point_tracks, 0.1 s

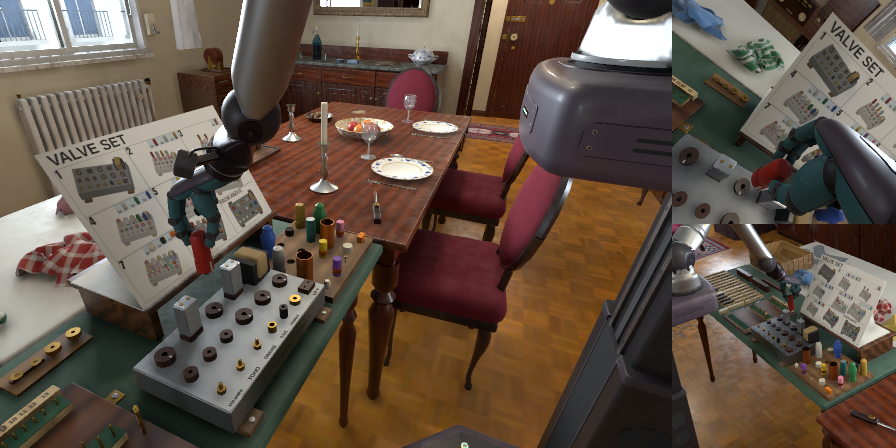R -223 23 619, -2 87 49, -92 -20 34, 21, tips 15 29 124, 24 65 125, 6 64 125, -10 43 56, -22 42 51. Base. Camera 558, 2 -87 -49
0: (186.2, 167.7, 0.561)
1: (209.1, 239.5, 0.612)
2: (189.2, 234.1, 0.626)
3: (0.015, 0.029, 0.124)
4: (0.024, 0.065, 0.125)
5: (0.006, 0.064, 0.125)
6: (-0.010, 0.043, 0.056)
7: (-0.022, 0.042, 0.051)
base: (0.000, 0.000, 0.000)

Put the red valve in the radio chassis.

0: (147.3, 186.5, 0.506)
1: (172.1, 262.3, 0.560)
2: (158.9, 258.2, 0.569)
3: (0.016, 0.039, 0.122)
4: (0.023, 0.059, 0.124)
5: (0.006, 0.060, 0.123)
6: (-0.010, 0.044, 0.056)
